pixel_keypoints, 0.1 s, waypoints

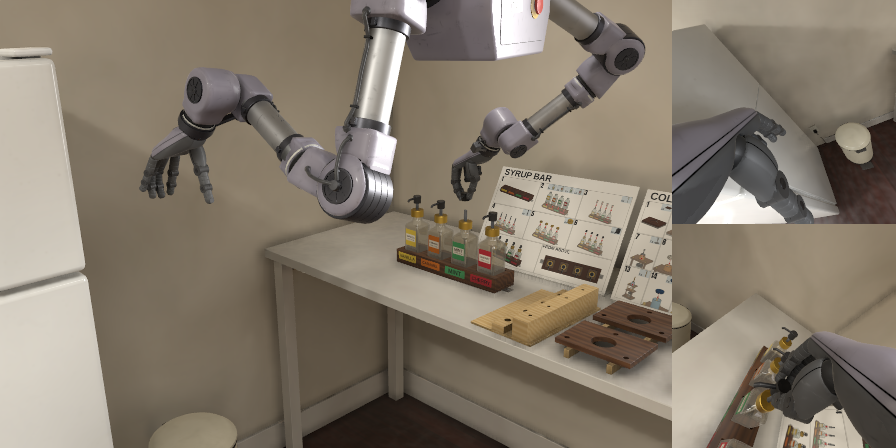R 350 -81 1801, 3 96 28, -58 -21 79, 13, tips 15 32 123, 22 60 125, 5 60 125, -12 43 55, -28 40 51. L -281 -57 1248, 3 96 29, 82 14 -56, 96, tips 15 12 123, 26 -105 124, 5 -106 125, -16 -106 122, -40 -102 103. Base. Camera 703, -4 -96 -29

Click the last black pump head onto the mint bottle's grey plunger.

R629392509630458512626455508t505533484i499482493m500484492r500499500l500499500 L344359500t500500500 B500500500
